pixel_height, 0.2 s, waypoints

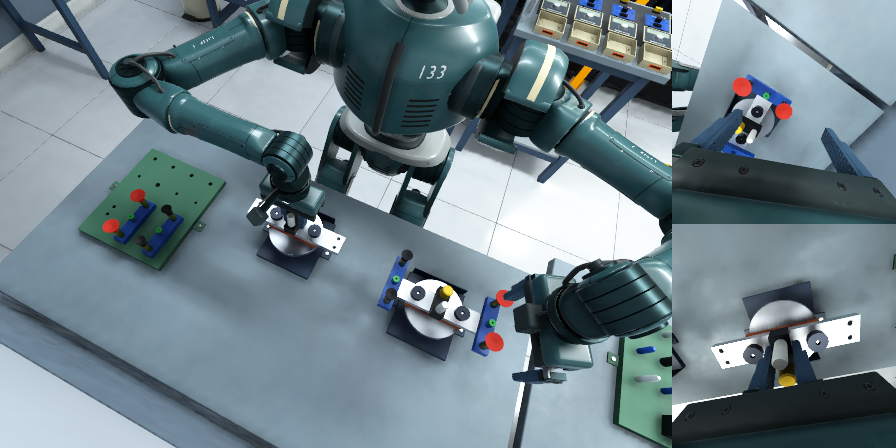R -47 646 343, 1 100 1, -90 0 43, 23. L 310 541 97, 1 100 1, -11 1 -99, 110. Base. Camera 757, 5 89 46, 100 -6 0

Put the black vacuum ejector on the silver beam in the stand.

R295219105500500500489 L517334216
